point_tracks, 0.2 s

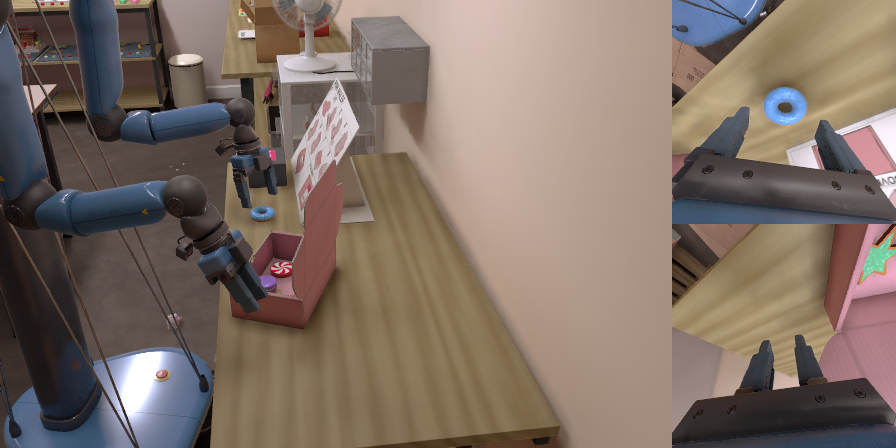R -148 136 1138, 49 82 31, 27 -48 83, 30. L -199 -71 1640, 17 91 37, 62 -39 68, 86. Base. Camera 1569, -1 -87 -50
0: (217.2, 245.0, 1.101)
1: (248.1, 306.3, 1.118)
2: (258.5, 290.4, 1.159)
10: (248.4, 151.8, 1.596)
11: (272.6, 188.4, 1.677)
12: (244.0, 203.2, 1.604)
base: (0.000, 0.000, 0.000)

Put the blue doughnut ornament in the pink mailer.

0: (217.2, 244.9, 1.101)
1: (248.1, 306.2, 1.118)
2: (258.6, 290.3, 1.159)
10: (249.4, 157.7, 1.603)
11: (273.1, 194.1, 1.683)
12: (245.5, 208.7, 1.612)
